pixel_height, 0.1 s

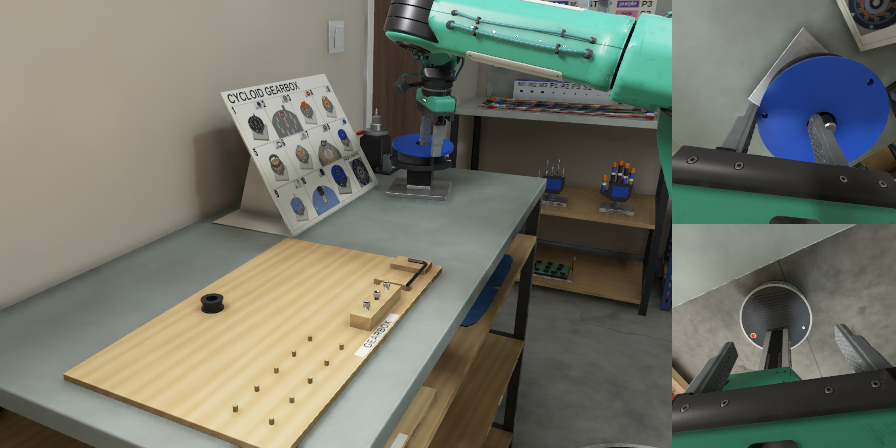R 500 25 1220, -1 100 -1, 62 1 78, 110. L 214 283 1324, -3 99 12, -24 -13 96, 57. Base. Camera 403, 0 33 94, 100 0 0

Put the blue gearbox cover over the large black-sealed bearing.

R590027377500500500500 L429146119500500500515 B500500500
